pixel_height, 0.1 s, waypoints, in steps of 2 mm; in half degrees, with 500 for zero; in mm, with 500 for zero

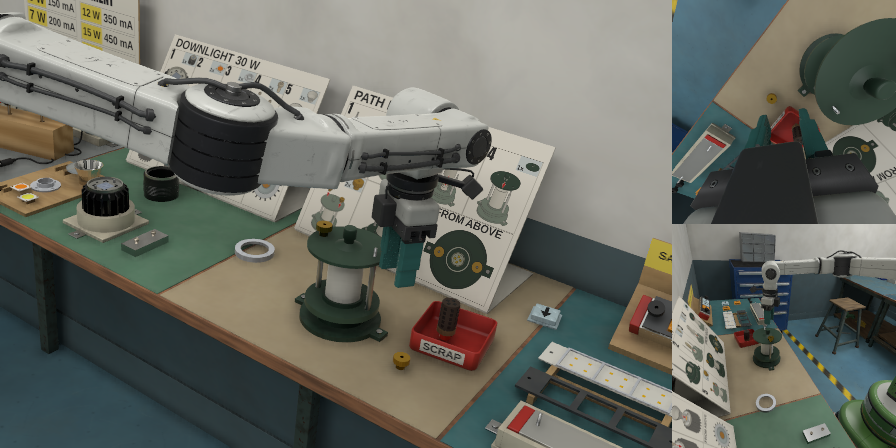R 143 550 988, -1 100 1, -35 -1 94, 42. Camera 1552, 4 44 90, 100 -10 0

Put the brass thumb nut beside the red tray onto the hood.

R399275496500489499500
